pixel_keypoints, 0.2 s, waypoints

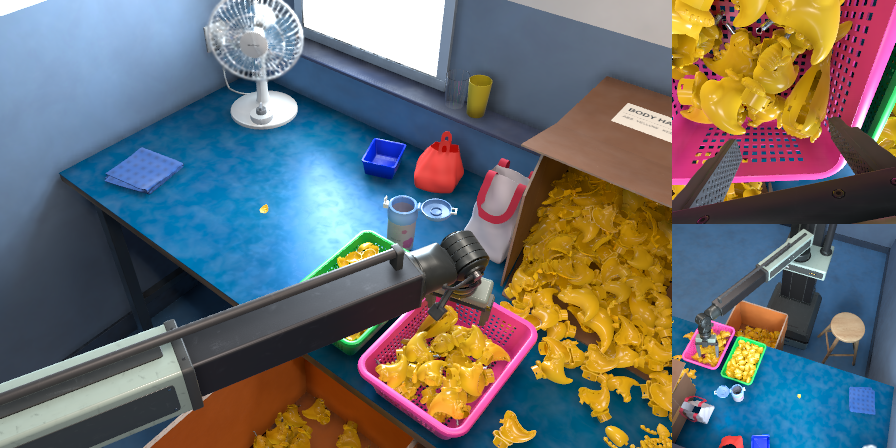R 242 171 1248, 13 47 87, -91 -28 29, 94. Camera 1065, -1 -74 -67

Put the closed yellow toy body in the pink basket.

R624577482649626484593599484
